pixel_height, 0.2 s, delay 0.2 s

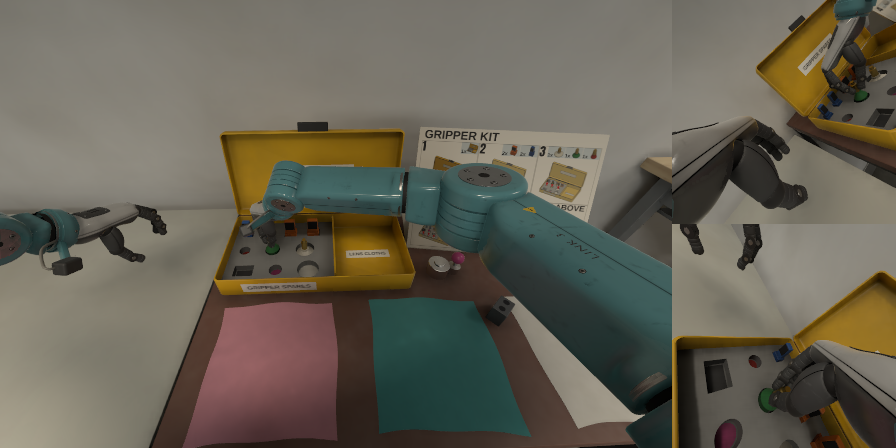R -159 431 434, -2 100 -1, -61 -1 80, 5, tips 16 37 125, 21 55 126, 4 58 125. L -387 380 374, 7 96 26, -26 27 -93, 50, tips 15 -14 125, 21 -79 126, 4 -80 126. Base. Head -14 41. Camera 497, 0 66 75, 100 0 0

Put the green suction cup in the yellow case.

R269241059500500500495t501507498i500495498m500498499 L148242117500500500499t499500500i500500500m500500500 B500500500 E499500
